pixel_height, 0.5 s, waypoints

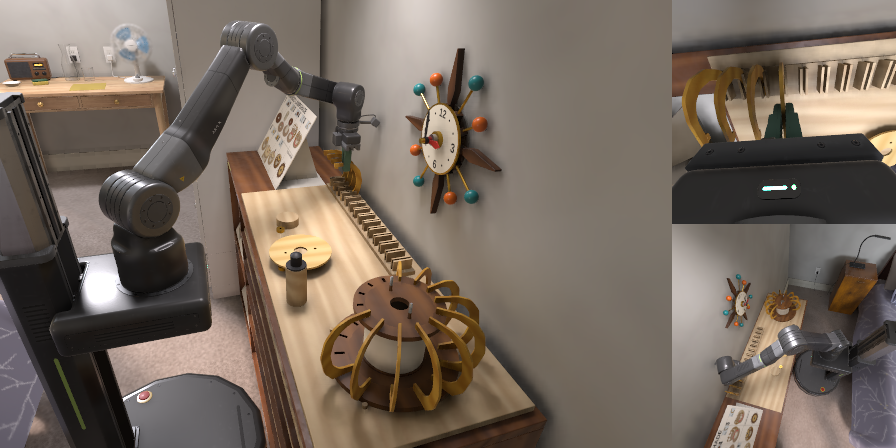R 51 509 1269, 0 100 0, 31 0 -95, 5. Base. Camera 655, 2 49 87, 100 -4 0

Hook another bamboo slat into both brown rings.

R346154188500502500495 B500500500
